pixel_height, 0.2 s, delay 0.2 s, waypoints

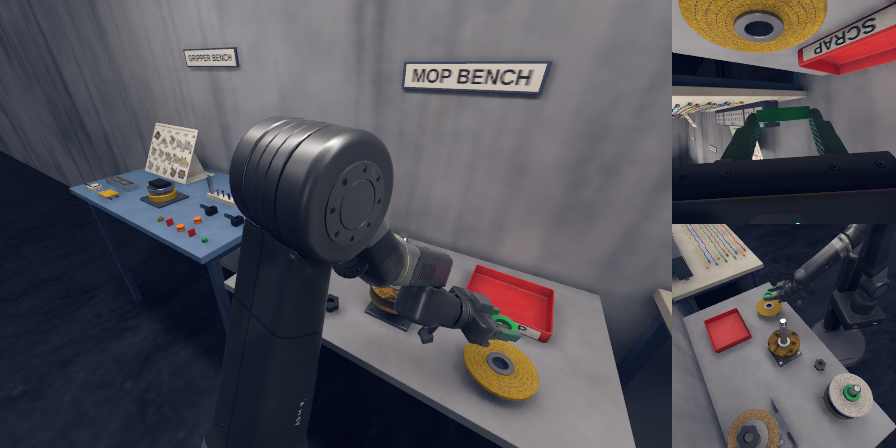R 351 475 410, 89 43 14, -16 0 99, 54. Camera 633, 0 50 87, 100 0 0

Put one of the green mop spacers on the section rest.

R507341119500500500490
